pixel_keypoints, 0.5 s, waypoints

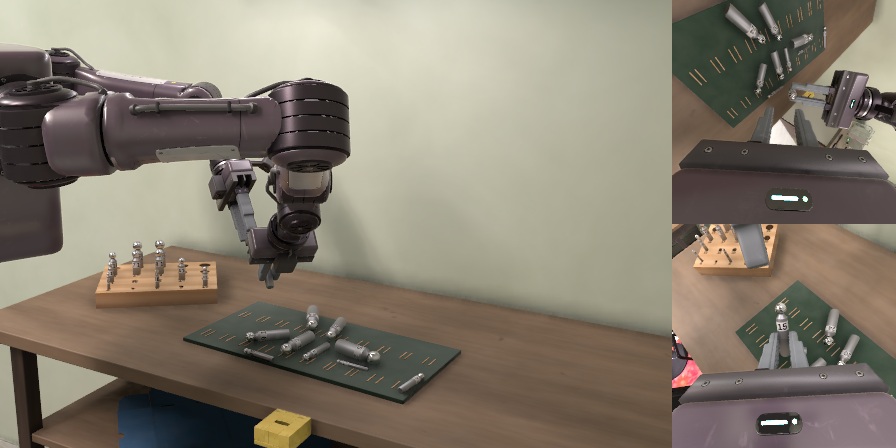R -119 87 1414, -29 54 79, 93 -2 36, 14. L -164 11 1469, 30 87 -38, 37 -48 -80, 29. Base. Camera 586, 2 -97 -25

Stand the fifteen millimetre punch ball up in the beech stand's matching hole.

R448514506423566506433563504 L399436495420507491412528491 B500500500
